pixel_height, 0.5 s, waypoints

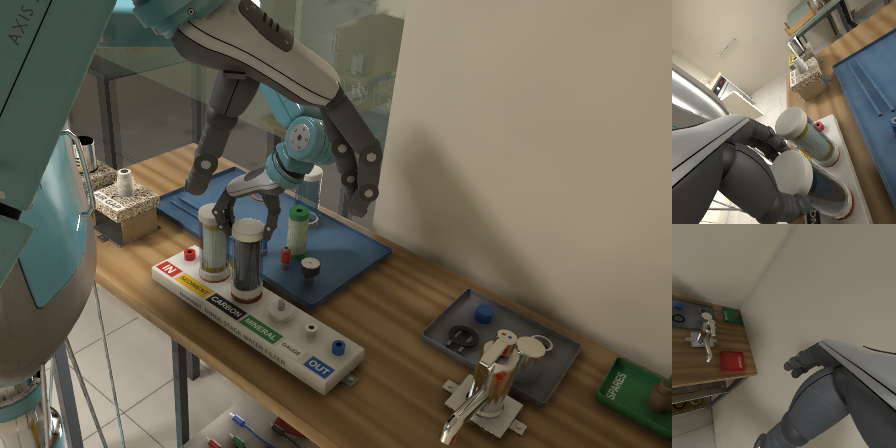R -20 227 404, 0 100 0, 100 0 2, 96, tips 15 -12 123, 21 106 124, 4 106 125. L -89 599 901, 0 100 -1, 97 0 -23, 49, tips 16 -16 124, 24 -80 126, 7 -80 125. Base. Camera 771, 5 53 84, 99 -10 0

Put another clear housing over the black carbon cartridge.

R277185544 L248229172501557500485t502464489i498519496m500520494 B500500500
